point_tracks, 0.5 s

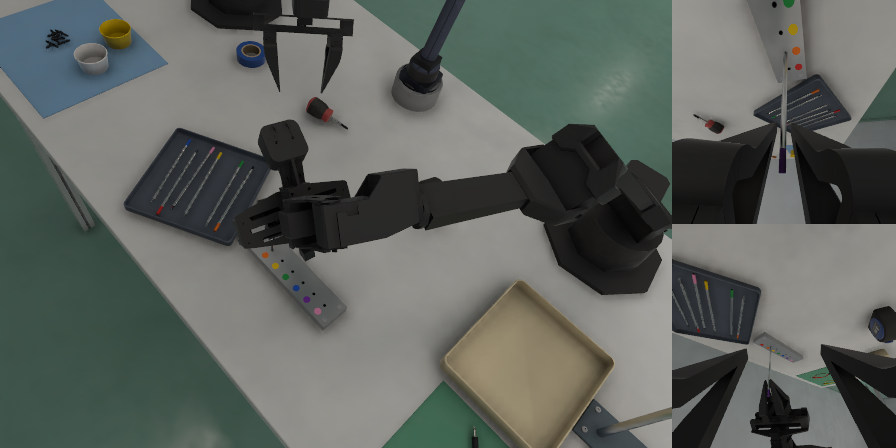R -56 -222 779, -6 92 38, 98 -1 17, 66. L -89 -21 691, -41 -10 91, -88 32 -36, 13. Camera 713, 14 -53 -84
0: (302.7, 1.7, 0.733)
1: (272.9, 82.8, 0.772)
2: (326.6, 85.1, 0.787)
10: (302.2, 216.0, 0.583)
11: (261.8, 211.8, 0.685)
12: (283.1, 204.7, 0.697)

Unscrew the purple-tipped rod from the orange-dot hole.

0: (302.8, 1.8, 0.733)
1: (273.0, 82.9, 0.772)
2: (326.7, 85.2, 0.787)
10: (301.6, 215.0, 0.580)
11: (262.0, 210.5, 0.684)
12: (283.0, 203.9, 0.695)
